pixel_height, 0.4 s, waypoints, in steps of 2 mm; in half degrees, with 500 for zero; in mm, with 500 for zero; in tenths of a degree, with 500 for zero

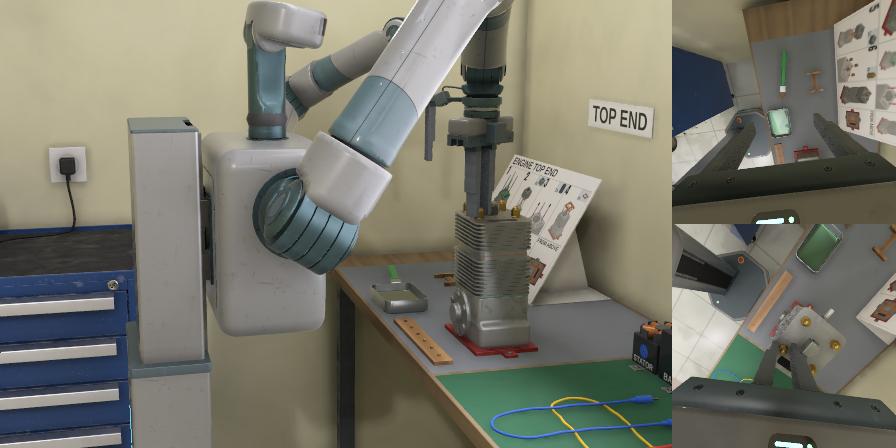R 257 313 1622, 0 100 0, 75 0 67, 22. L 143 264 1970, 0 100 0, 98 0 22, 108. Base. Camera 1428, 0 21 98, 100 0 0

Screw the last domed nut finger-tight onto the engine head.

R478208557500379500500 L402155582500500500500 B500500500
